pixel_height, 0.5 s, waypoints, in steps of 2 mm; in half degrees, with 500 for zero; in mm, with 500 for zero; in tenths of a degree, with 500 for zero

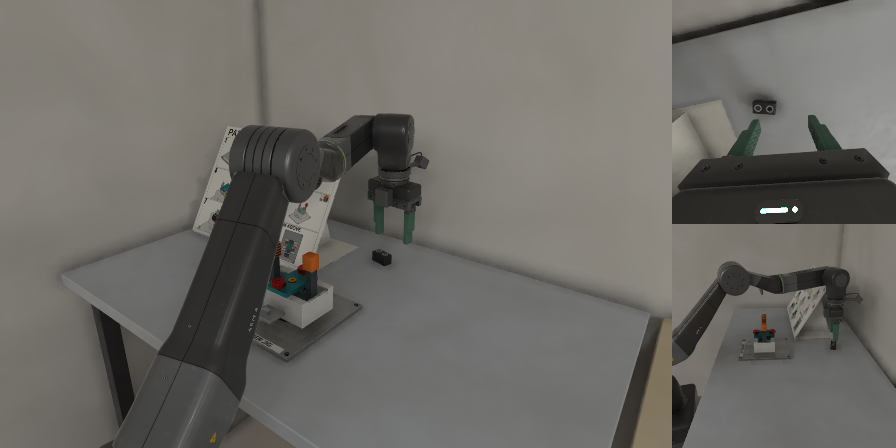R 128 396 941, 4 100 4, 71 0 -70, 68. Base. Camera 1284, 0 37 93, 100 0 0

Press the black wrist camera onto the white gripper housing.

R382240426496519505500
